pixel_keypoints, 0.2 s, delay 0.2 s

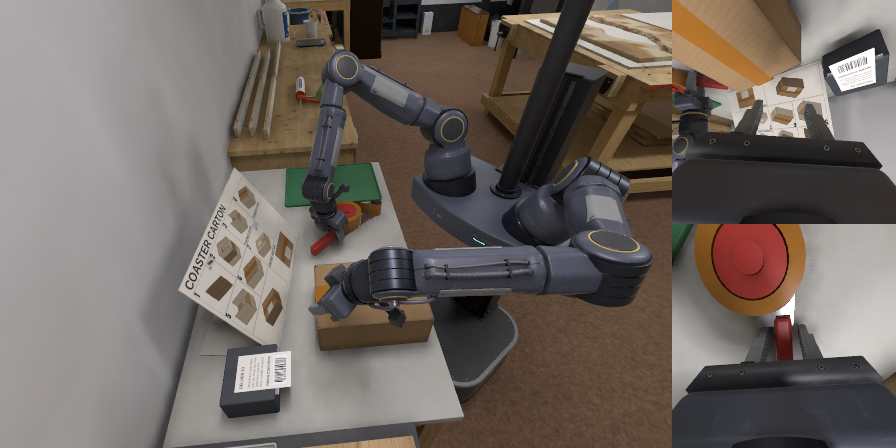R -3 31 1065, 20 56 80, 77 41 -48, 40. L -22 152 682, -48 34 81, -59 56 -58, 59. Base. Camera 1591, -3 -74 -68

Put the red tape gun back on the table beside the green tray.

R490480500496511491500515509 L519592500 B500500500
